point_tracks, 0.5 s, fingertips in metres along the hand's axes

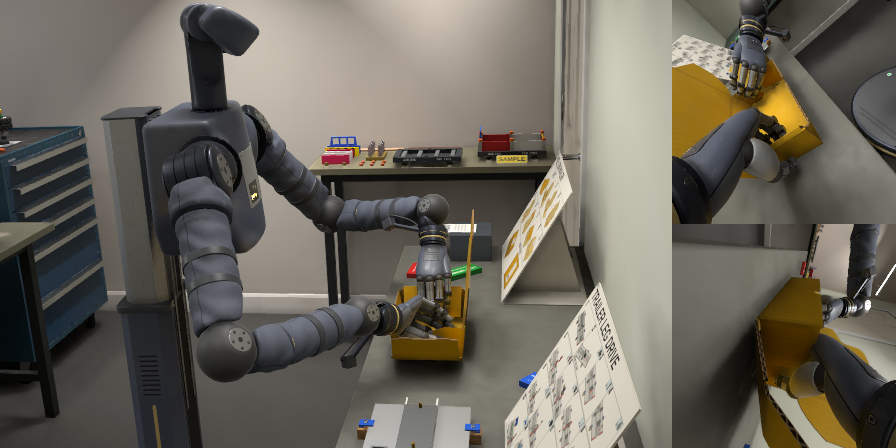R 214 229 1670, 90 42 13, 2 -33 94, 1, tips 14 39 124, 21 55 125, 5 54 126, -13 54 121, -27 51 109. L 201 185 1868, 6 96 27, 15 -28 95, 30, tips 15 -27 124, 21 -71 125, 4 -73 125, -12 -70 122, -28 -72 109. Base. Camera 736, -6 -96 -28
0: (389.0, 314.0, 1.654)
1: (443.4, 341.2, 1.660)
2: (442.3, 336.3, 1.680)
3 thumb: (0.014, 0.039, 0.124)
4 index: (0.021, 0.055, 0.125)
5 middle: (0.005, 0.054, 0.126)
6 ring: (-0.013, 0.054, 0.121)
7 little: (-0.027, 0.051, 0.109)
10: (424.2, 254.8, 1.836)
11: (426.5, 302.1, 1.892)
12: (425.3, 310.5, 1.844)
13 thumb: (0.015, -0.027, 0.124)
14 index: (0.021, -0.071, 0.125)
15 middle: (0.004, -0.073, 0.125)
16 ring: (-0.012, -0.070, 0.122)
17 little: (-0.028, -0.072, 0.109)
base: (0.000, 0.000, 0.000)

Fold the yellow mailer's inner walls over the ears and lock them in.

0: (387.1, 308.6, 1.652)
1: (442.5, 341.3, 1.637)
2: (439.3, 326.3, 1.698)
3 thumb: (0.015, 0.014, 0.124)
4 index: (0.021, 0.079, 0.125)
5 middle: (0.005, 0.077, 0.126)
6 ring: (-0.013, 0.076, 0.122)
7 little: (-0.028, 0.082, 0.110)
10: (424.8, 256.4, 1.844)
11: (426.9, 303.8, 1.898)
12: (425.9, 311.4, 1.856)
13 thumb: (0.015, -0.030, 0.123)
14 index: (0.021, -0.069, 0.125)
15 middle: (0.004, -0.072, 0.125)
16 ring: (-0.012, -0.069, 0.122)
17 little: (-0.028, -0.069, 0.109)
